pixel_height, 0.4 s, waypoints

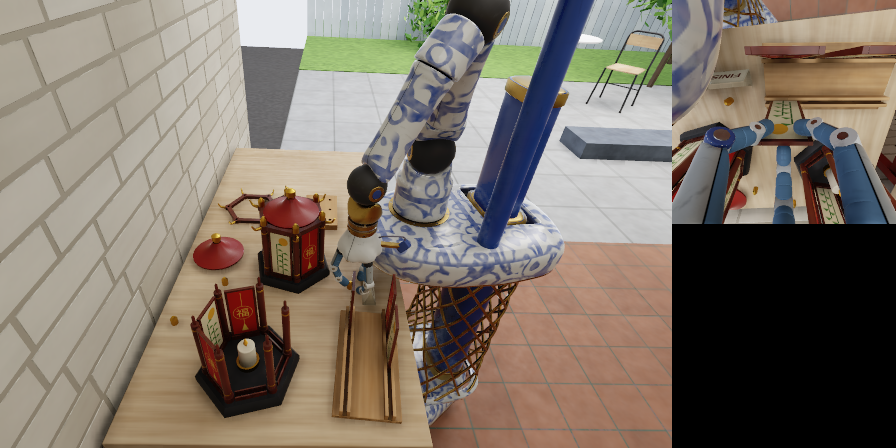R 71 606 600, -1 100 1, -57 0 -82, 27, tips 0 -22 146, 18 11 147, -19 11 147. Base. Camera 765, 3 60 80, 100 -4 0

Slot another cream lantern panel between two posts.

R355281159500500500489t500506500i496498500m506498500 B500500500
